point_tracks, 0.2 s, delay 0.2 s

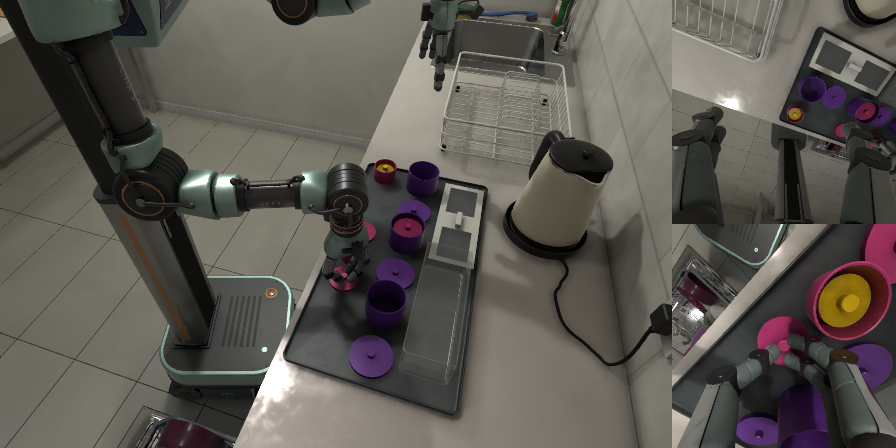R 20 105 858, 0 68 73, 85 -39 36, 4, tips 0 -12 145, 12 11 147, -12 6 145. L 216 -351 927, 0 68 73, 0 73 -68, 126, tips 0 75 145, 12 -74 147, -12 -74 147. Base. Camera 726, 0 -69 -73
0: (345.3, 235.5, 0.771)
1: (339.7, 276.4, 0.854)
2: (349.3, 271.4, 0.862)
3: (0.000, -0.012, 0.145)
4: (0.012, 0.011, 0.147)
5: (-0.012, 0.006, 0.145)
10: (441.8, 9.2, 0.840)
11: (437.4, 82.4, 0.877)
12: (426.7, 51.6, 0.977)
13: (0.000, 0.075, 0.145)
14: (0.012, -0.074, 0.147)
15: (-0.012, -0.074, 0.147)
base: (0.000, 0.000, 0.000)

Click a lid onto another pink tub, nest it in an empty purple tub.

0: (346.1, 223.2, 0.749)
1: (341.1, 266.0, 0.833)
2: (349.4, 261.7, 0.840)
3: (0.000, -0.005, 0.142)
4: (0.012, 0.003, 0.144)
5: (-0.012, 0.004, 0.145)
10: (441.8, 9.3, 0.840)
11: (437.4, 82.4, 0.878)
12: (426.7, 51.6, 0.977)
